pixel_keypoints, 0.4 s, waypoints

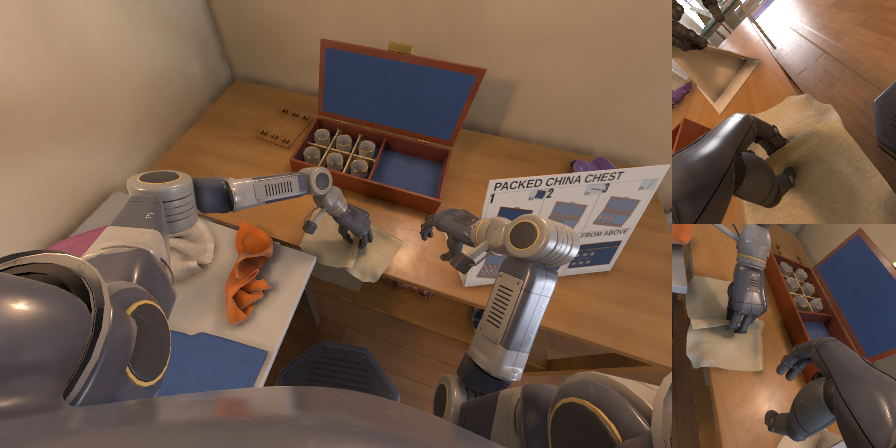R 232 49 605, 0 52 86, -44 -77 46, 46, tips 14 16 124, 24 77 125, 7 77 125, -10 40 66, -21 39 60. L 51 51 767, 1 52 86, -94 -29 18, 9, tips 16 -39 121, 23 -63 124, 6 -63 123, -9 -40 62, -21 -40 55. Base. Head 9 59. Camera 1476, 0 -52 -86

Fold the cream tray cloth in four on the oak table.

R619489500608550498589512503t500501500i500499500m500500500r500500500l500500500 L518492500507520504526529496t499520504i501487502m501490503r500500503l500500503 B500500500
